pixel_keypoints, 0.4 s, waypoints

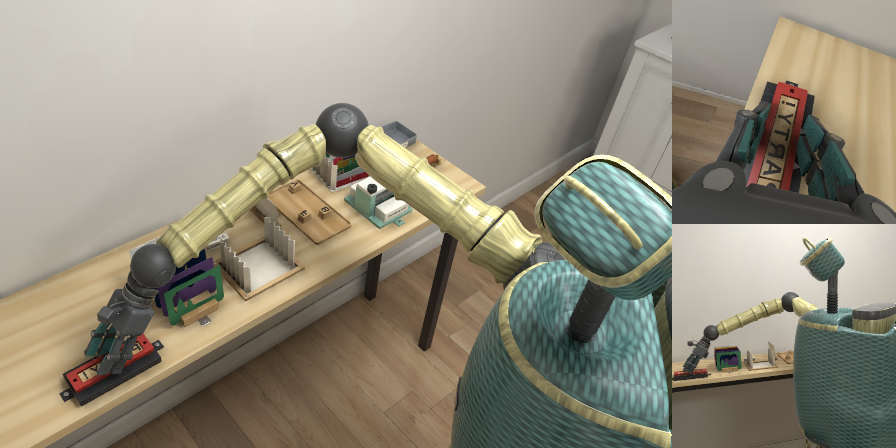R -474 273 1326, -50 83 25, -64 -55 54, 47. Base. Camera 1179, 6 -73 -68

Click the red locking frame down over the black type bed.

R294630504276713506265687501 B500500500
